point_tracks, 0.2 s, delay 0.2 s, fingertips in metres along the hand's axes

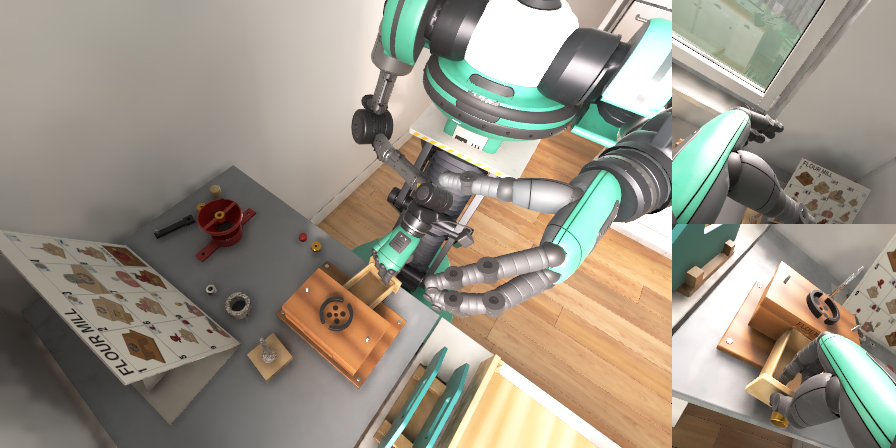R 131 127 789, -5 61 79, -72 53 -45, 1, tips 16 36 124, 16 59 125, 7 46 63, -10 43 56, -22 41 51. L 100 4 295, -92 -3 39, 26 -81 52, 96, tips 15 12 123, 21 -106 124, 4 -106 125, -13 -107 122, -28 -104 102. Base. Camera 775, 5 -57 -82
0: (399.6, 248.5, 0.694)
1: (392.3, 273.1, 0.793)
2: (386.6, 278.3, 0.784)
3 thumb: (0.016, 0.036, 0.124)
4 index: (0.016, 0.059, 0.125)
5 middle: (0.007, 0.046, 0.063)
6 ring: (-0.010, 0.043, 0.056)
7 little: (-0.022, 0.041, 0.051)
10: (612.6, 233.2, 0.248)
11: (450.3, 179.1, 0.326)
12: (440.0, 285.8, 0.265)
13 thumb: (0.015, 0.012, 0.123)
14 index: (0.021, -0.106, 0.124)
15 middle: (0.004, -0.106, 0.125)
16 ring: (-0.013, -0.107, 0.122)
17 little: (-0.028, -0.104, 0.102)
base: (0.000, 0.000, 0.000)

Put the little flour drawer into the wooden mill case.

0: (395.3, 249.9, 0.691)
1: (388.3, 274.4, 0.791)
2: (383.1, 279.6, 0.782)
3 thumb: (0.018, 0.061, 0.113)
4 index: (0.021, 0.034, 0.113)
5 middle: (0.007, 0.045, 0.063)
7 little: (-0.021, 0.041, 0.052)
10: (612.5, 232.7, 0.248)
11: (450.1, 178.7, 0.326)
12: (439.8, 285.3, 0.265)
